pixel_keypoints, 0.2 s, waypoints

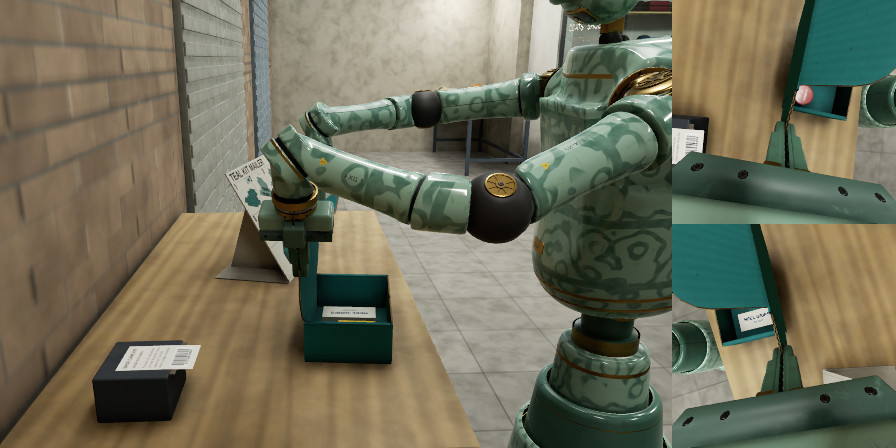R -40 -14 1260, -2 100 -10, -100 -2 7, 2. L -58 72 953, 2 80 60, 100 2 -6, 2. Base. Camera 525, 0 -96 -27

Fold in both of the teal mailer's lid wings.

R482408500484489500477489500 L460476501469565501459565501 B500500500
